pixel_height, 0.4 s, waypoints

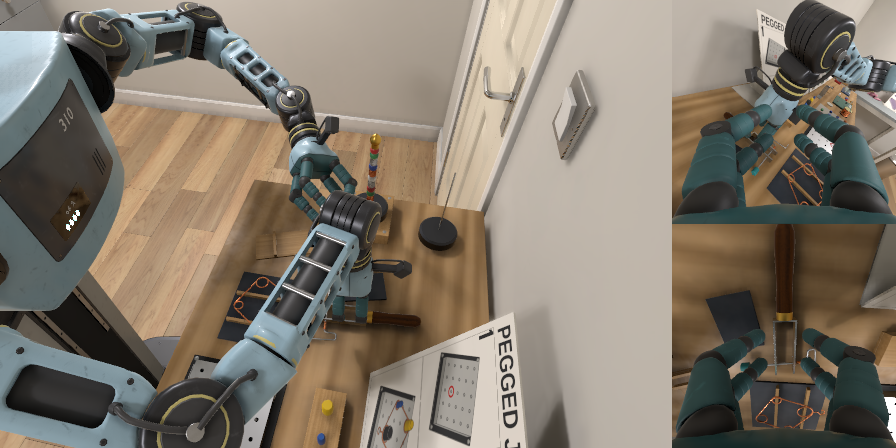R 33 644 375, 5 100 0, -12 1 -99, 38, tips 18 -27 130, 19 27 131, -19 27 131, -19 -27 131. L -7 505 468, 30 23 -93, -84 -40 -37, 24, tips 18 20 131, 19 -20 131, -19 -20 131, -19 20 131. Base. Camera 699, 0 76 65, 100 -1 0

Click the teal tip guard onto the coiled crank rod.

R353288098500500500501t500500500i500500500m500500500r500500500 L329208194i500500500m500500500r500500500 B500500500
